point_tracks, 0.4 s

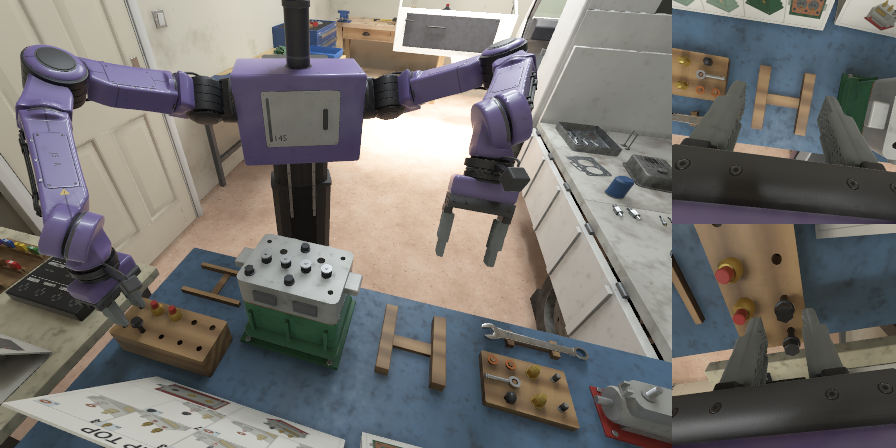R -416 173 620, -3 76 65, -27 62 -73, 34. L 214 47 513, -15 96 24, -96 -20 19, 68. Base. Camera 701, 3 -76 -65
0: (99.3, 270.0, 0.541)
1: (137.6, 298.5, 0.640)
2: (116.8, 320.9, 0.600)
10: (483.0, 179.8, 0.484)
11: (436.7, 246.0, 0.521)
12: (491.8, 257.3, 0.505)
base: (0.000, 0.000, 0.000)

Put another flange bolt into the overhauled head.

0: (101.0, 272.4, 0.545)
1: (138.7, 300.5, 0.643)
2: (118.2, 322.9, 0.603)
10: (483.2, 179.9, 0.484)
11: (436.9, 246.0, 0.521)
12: (491.9, 257.3, 0.505)
